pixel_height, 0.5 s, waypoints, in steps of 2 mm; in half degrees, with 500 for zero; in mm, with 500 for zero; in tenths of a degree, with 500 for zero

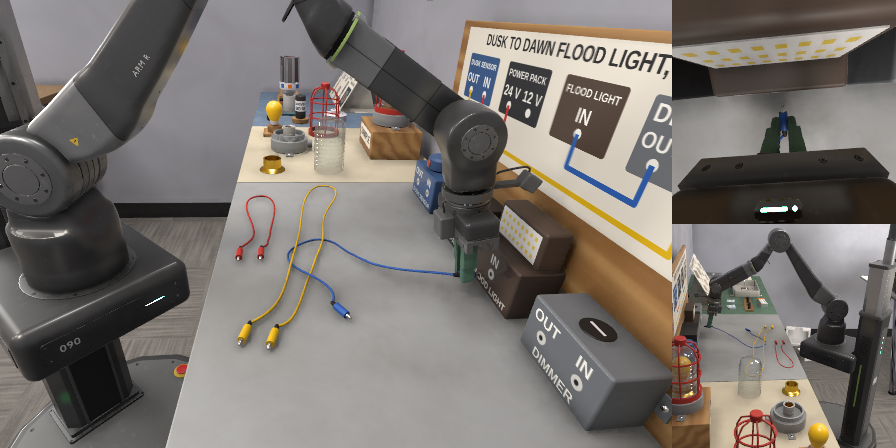R 223 350 505, 19 98 3, 12 0 -99, 10. Base. Camera 1178, 2 48 88, 100 -5 0

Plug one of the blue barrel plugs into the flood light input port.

R467270414500500500490 B500500500
